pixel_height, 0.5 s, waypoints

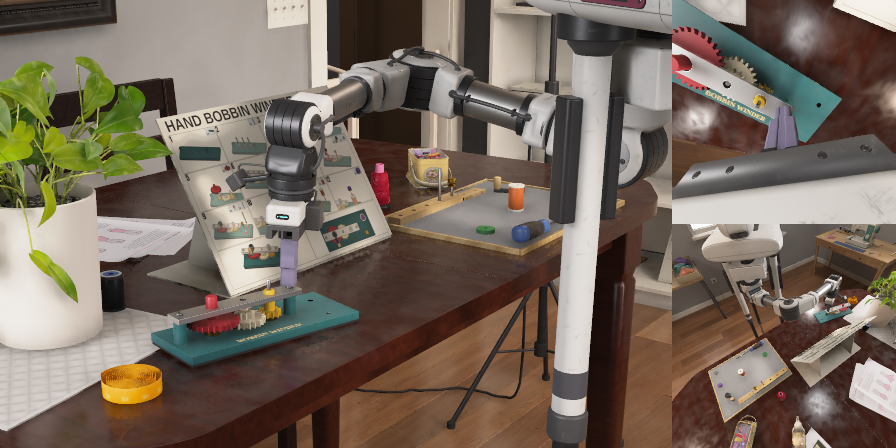R -73 511 1522, -5 100 2, 16 -2 99, 0. Base. Camera 583, 0 27 96, 100 1 0

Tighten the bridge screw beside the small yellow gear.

R289289053499516499500 B500500500
